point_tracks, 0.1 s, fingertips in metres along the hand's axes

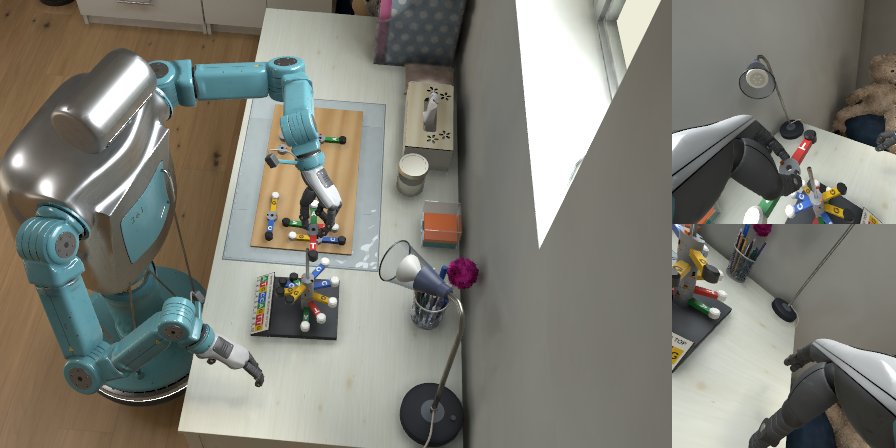R -223 322 1608, -3 57 82, 94 30 -17, 96, tips 15 -12 123, 21 106 124, 4 106 125. L -48 9 1582, -26 80 54, -84 -47 28, 13, tips 15 -27 124, 15 -66 125, 7 -44 63. Base. Camera 1630, 3 -57 -82
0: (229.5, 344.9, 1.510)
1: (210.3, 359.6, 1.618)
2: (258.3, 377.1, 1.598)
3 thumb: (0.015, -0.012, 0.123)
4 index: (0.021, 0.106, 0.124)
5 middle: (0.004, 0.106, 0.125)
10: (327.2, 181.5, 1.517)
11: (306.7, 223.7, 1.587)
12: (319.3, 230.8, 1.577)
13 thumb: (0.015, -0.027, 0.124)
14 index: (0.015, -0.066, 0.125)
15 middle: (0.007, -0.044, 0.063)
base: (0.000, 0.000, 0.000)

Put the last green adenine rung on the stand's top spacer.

0: (229.4, 344.7, 1.510)
1: (210.3, 359.5, 1.618)
2: (258.2, 376.9, 1.598)
10: (327.1, 186.6, 1.510)
11: (308.7, 230.2, 1.577)
12: (316.3, 234.6, 1.571)
13 thumb: (0.017, -0.046, 0.118)
14 index: (0.018, -0.048, 0.119)
